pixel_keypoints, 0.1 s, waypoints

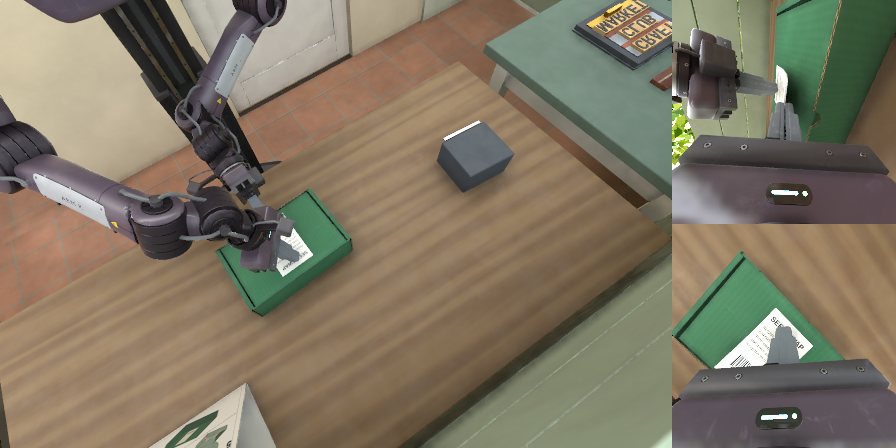R -89 64 684, 46 39 80, -7 91 -40, 0. L -143 -4 715, 59 81 -5, -11 14 98, 0. Base. Camera 732, -9 -41 -91

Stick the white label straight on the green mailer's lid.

R418516511457538510455557507 L400428500433497496432496505 B500500500
